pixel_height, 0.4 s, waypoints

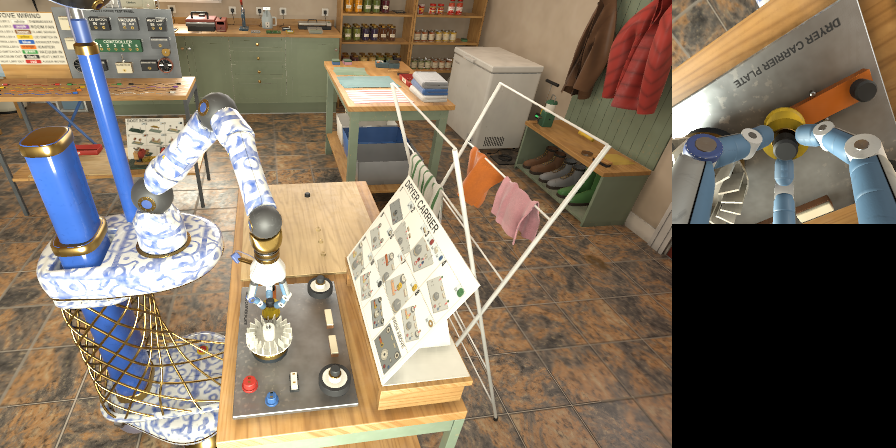R -144 767 776, -2 100 3, 79 0 62, 25, tips 0 -19 146, 18 10 145, -18 11 145. Base. Camera 837, 2 56 83, 100 -4 0

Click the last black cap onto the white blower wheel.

R269289095500500500503t500497501i501500501m499501500 B500500500
